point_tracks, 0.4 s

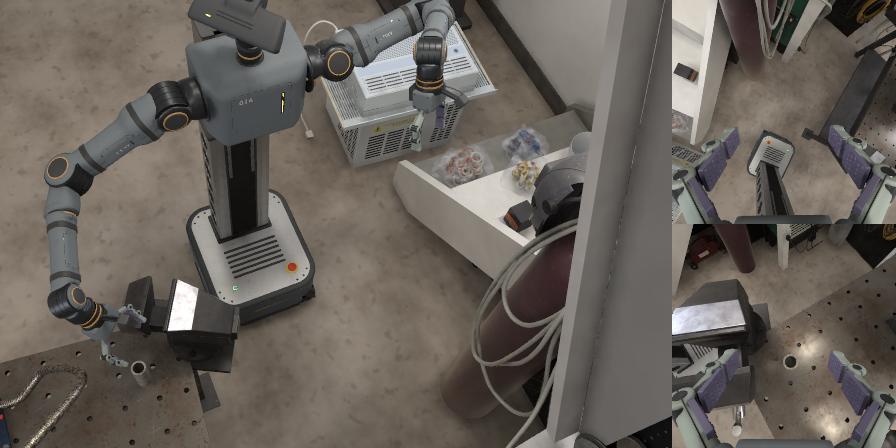R -502 295 1761, 46 53 71, -24 85 -47, 106. L 227 -208 1734, 6 78 62, -57 54 -62, 106. Camera 2009, 9 -47 -88
0: (99.6, 320.8, 1.676)
1: (142.7, 318.6, 1.791)
2: (123.6, 365.5, 1.731)
10: (428.4, 94.3, 1.660)
11: (414.6, 150.2, 1.695)
12: (439.9, 126.3, 1.773)

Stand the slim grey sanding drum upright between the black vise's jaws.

0: (97.1, 332.4, 1.709)
1: (135.7, 337.7, 1.814)
2: (123.5, 367.5, 1.776)
10: (428.3, 94.3, 1.660)
11: (414.5, 150.3, 1.695)
12: (439.8, 126.3, 1.773)
